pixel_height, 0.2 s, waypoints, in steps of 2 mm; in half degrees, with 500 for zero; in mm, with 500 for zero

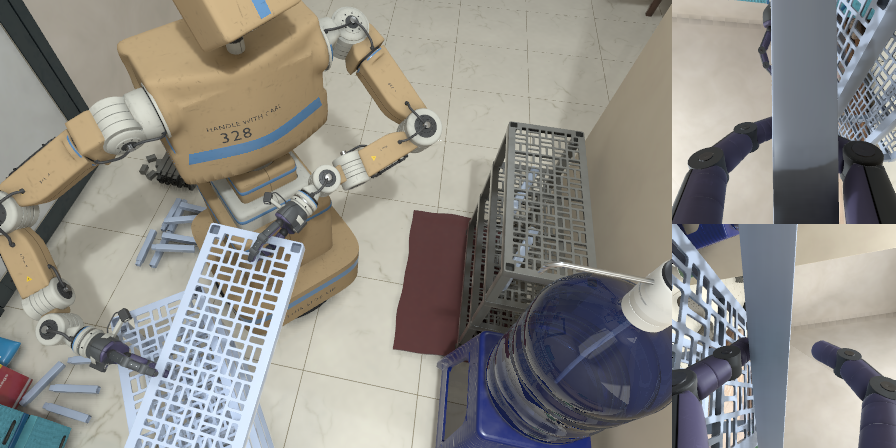R -370 903 250, 93 5 -37, -3 -98 -21, 42, tips 0 -30 146, 0 29 147. L -189 845 478, -64 18 -75, 3 98 21, 0, tips 0 6 144, 0 -8 145. Camera 1588, -1 83 55, 100 1 0

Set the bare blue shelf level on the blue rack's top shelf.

R155352346499502499501t500500500i500501500 L250258370499499500500t500476485i500543464
